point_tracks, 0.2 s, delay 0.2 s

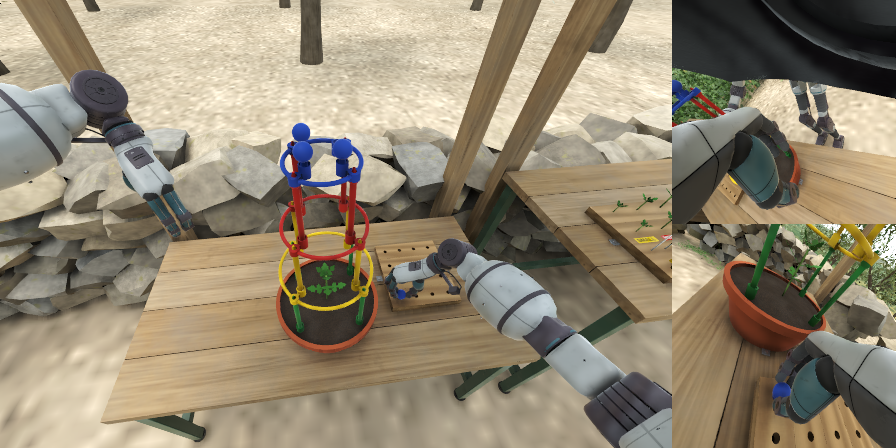R 228 236 939, 0 70 71, -97 -18 17, 24, tips 21 35 153, 34 78 155, 9 80 155. L -368 -11 604, 1 71 70, -77 -44 46, 56, tips 22 -19 153, 33 -96 154, 9 -96 154. Head 3 46. Camera 909, 0 -70 -72
0: (407.8, 271.4, 0.853)
1: (407.5, 292.8, 0.935)
2: (394.7, 290.0, 0.943)
3: (0.021, 0.035, 0.153)
4: (0.034, 0.078, 0.155)
5: (0.009, 0.080, 0.155)
10: (141.9, 172.6, 0.520)
11: (161.2, 210.8, 0.622)
12: (178.2, 225.7, 0.587)
13: (0.022, -0.019, 0.153)
14: (0.033, -0.096, 0.154)
15: (0.009, -0.096, 0.154)
head: (0.051, 0.800)

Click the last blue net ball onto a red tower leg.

0: (407.8, 271.5, 0.853)
1: (404.8, 292.2, 0.937)
2: (397.4, 290.6, 0.941)
3: (0.024, 0.059, 0.146)
4: (0.032, 0.068, 0.151)
5: (0.008, 0.069, 0.150)
13: (0.022, -0.020, 0.153)
14: (0.033, -0.096, 0.155)
